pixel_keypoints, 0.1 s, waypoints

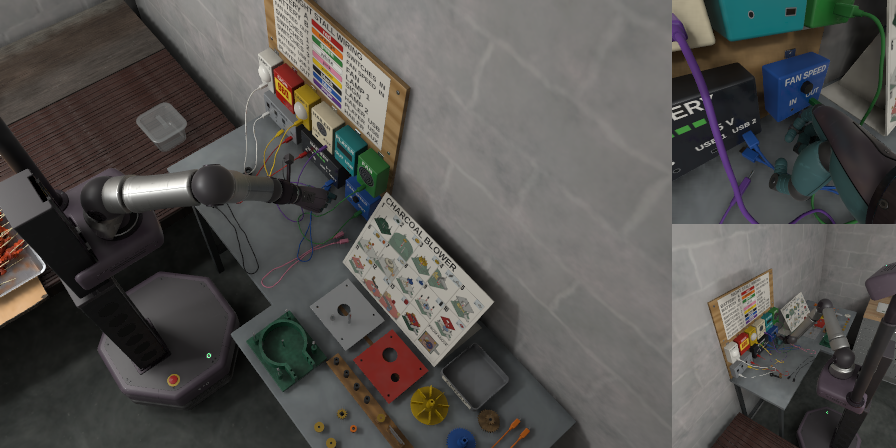R -45 -95 1880, 19 -3 98, 96 23 -18, 13, tips 17 27 106, 17 67 108, 7 44 74, -10 40 66, -22 39 60. Base. Camera 1634, 1 -50 -87

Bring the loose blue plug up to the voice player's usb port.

R477456500479454501492459500t500499500i500500500m500500500r500500500l500500500 B500500500
